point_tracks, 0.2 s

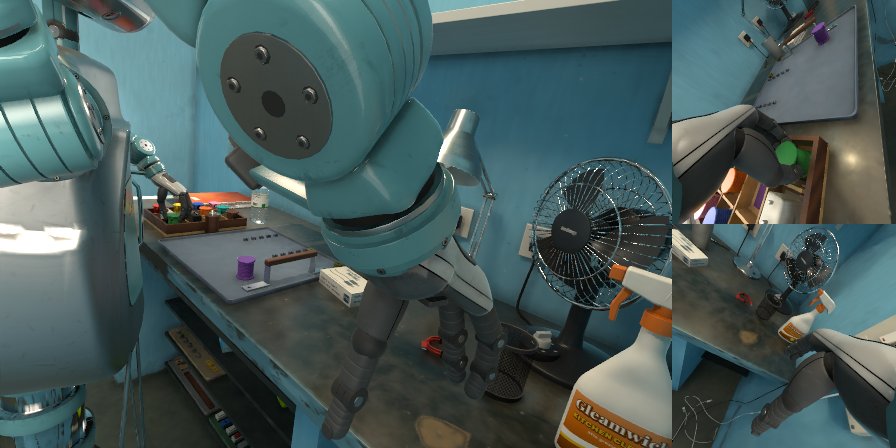R 52 120 244, -13 96 25, 86 -2 52, 96, tips 15 -12 123, 21 106 124, 4 106 125. L -509 -23 1086, -8 96 28, -100 -8 -2, 30, tips 15 -22 124, 21 -66 125, 4 -67 125. Base. Camera 376, 13 -96 -25
0: (443.9, 231.6, 0.214)
1: (338.3, 417.7, 0.214)
2: (462.3, 372.6, 0.274)
3: (0.015, -0.012, 0.123)
4: (0.021, 0.106, 0.124)
5: (0.004, 0.106, 0.125)
10: (171.8, 178.0, 1.053)
11: (165.7, 215.1, 1.086)
12: (181.6, 216.4, 1.087)
13: (0.015, -0.022, 0.124)
14: (0.021, -0.066, 0.125)
15: (0.004, -0.067, 0.125)
base: (0.000, 0.000, 0.000)

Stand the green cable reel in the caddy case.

10: (171.8, 178.0, 1.053)
11: (167.8, 215.3, 1.086)
12: (179.6, 216.2, 1.086)
